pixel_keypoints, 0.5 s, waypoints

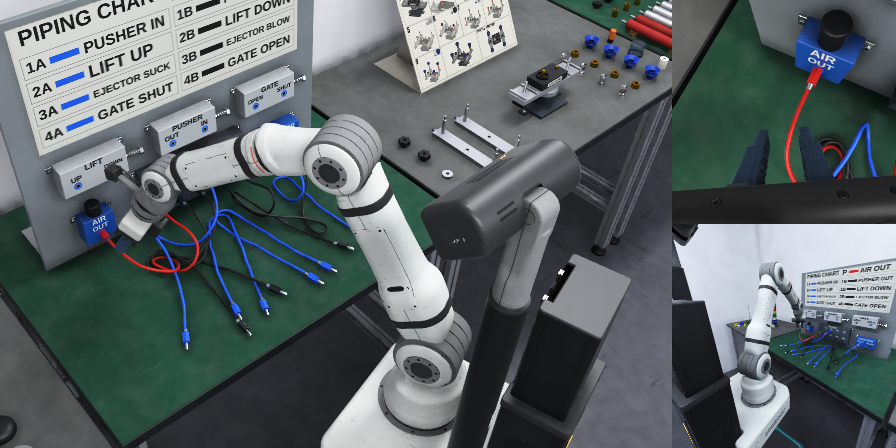R -411 32 1523, -51 50 70, 31 -65 69, 28. Base. Camera 1222, 4 -72 -69

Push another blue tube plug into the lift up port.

R334478495312560476307535476 B500500500
